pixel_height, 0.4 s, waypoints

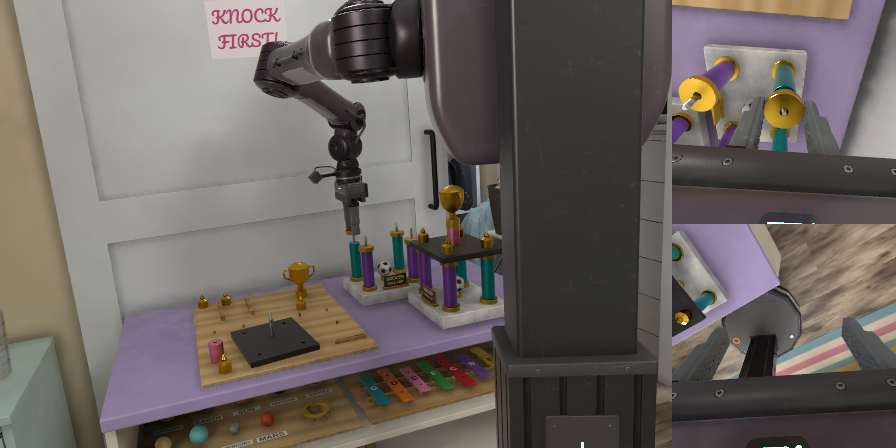R 494 124 1095, 0 100 0, 99 0 -12, 110. L 15 292 1317, 0 100 0, -28 0 96, 36. Base. Camera 459, -2 21 98, 100 9 0

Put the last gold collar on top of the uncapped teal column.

R579150335 L352236144500499500492 B500500500
